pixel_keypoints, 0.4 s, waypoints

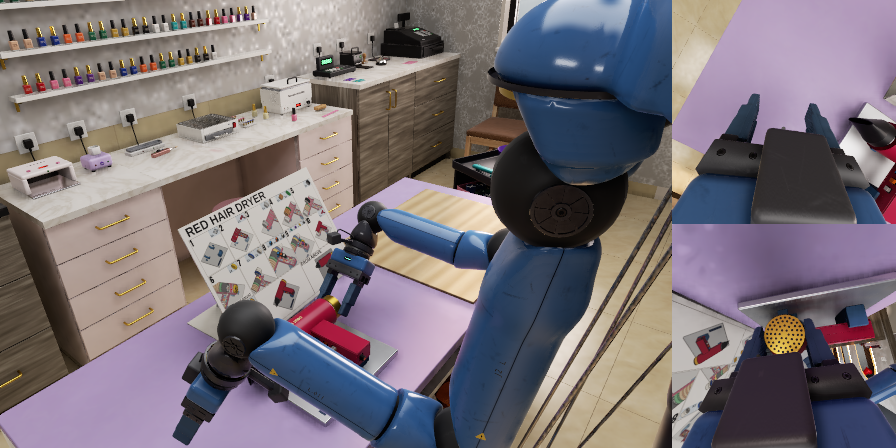R -7 183 1109, -42 89 -15, 77 27 -57, 55. L -217 299 770, -44 72 54, 29 -45 84, 67. Base. Camera 730, -4 -89 -46

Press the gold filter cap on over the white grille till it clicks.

R516549496483614494506629499 L386719500 B500500500
